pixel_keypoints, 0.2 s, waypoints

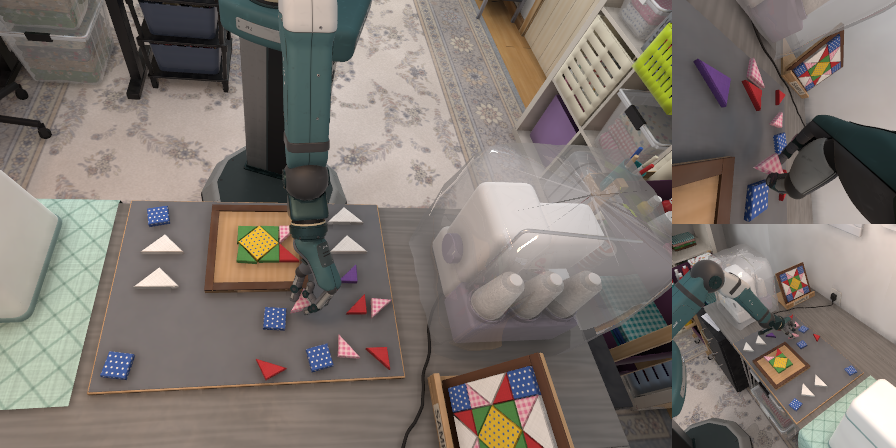R -62 146 758, -48 74 48, 70 65 -30, 9, tips 15 29 124, 16 61 126, 7 44 69. Base. Camera 782, 14 -54 -83

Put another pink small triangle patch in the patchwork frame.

R475525504441586504447598506t500504499i501495499m500500500 B500500500
